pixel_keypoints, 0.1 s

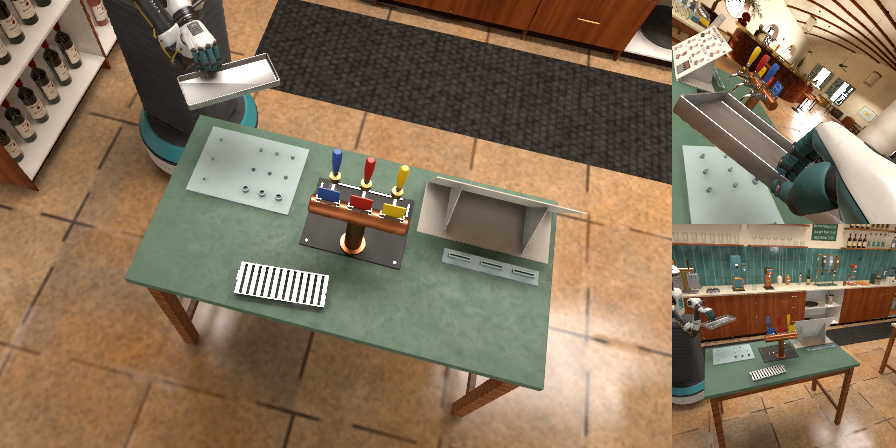R -356 -467 1644, 21 72 66, 53 49 -69, 0, tips 15 40 124, 20 54 125, 4 52 124, -13 50 121, -28 49 108. Base. Camera 1552, 6 -45 -89

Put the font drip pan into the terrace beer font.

R365207500379263499381266499t497527487i499478488m501492496r501494497l500500500 B534510493
